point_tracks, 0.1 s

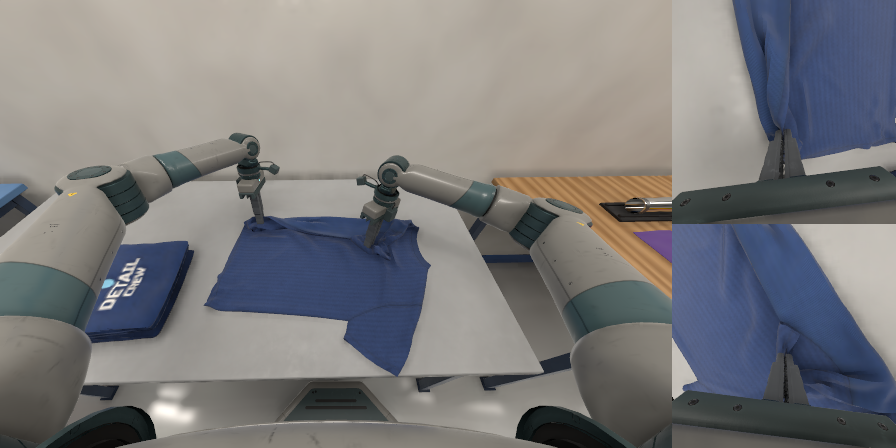R 110 62 745, -16 77 61, 70 -35 63, 3. L -272 -16 808, 0 82 57, 0 57 -82, 3. Base. Head 0 48. Camera 1433, 0 -67 -75
0: (378.1, 212.9, 0.671)
1: (365.9, 243.1, 0.738)
2: (370.0, 240.4, 0.752)
10: (252.7, 188.3, 0.740)
11: (258.7, 220.4, 0.798)
12: (260.5, 216.8, 0.818)
base: (0.000, 0.000, 0.000)
head: (-0.001, 0.838)

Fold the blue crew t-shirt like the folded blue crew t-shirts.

0: (376.1, 213.0, 0.652)
1: (365.7, 242.7, 0.726)
2: (370.1, 239.4, 0.740)
10: (250.3, 181.4, 0.733)
11: (257.6, 212.7, 0.802)
12: (259.3, 208.7, 0.820)
head: (-0.001, 0.835)
